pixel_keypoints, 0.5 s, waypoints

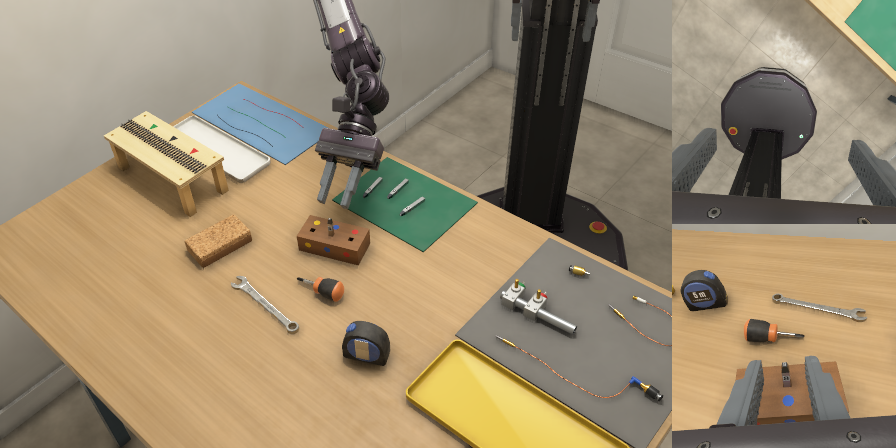R -3 -45 1285, -29 94 -20, -92 -21 34, 34. L 378 -337 1271, 9 72 69, -98 -5 18, 110. Camera 1755, -8 -72 -69

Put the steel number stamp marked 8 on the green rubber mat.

R518372500512468500485459500 L721128500
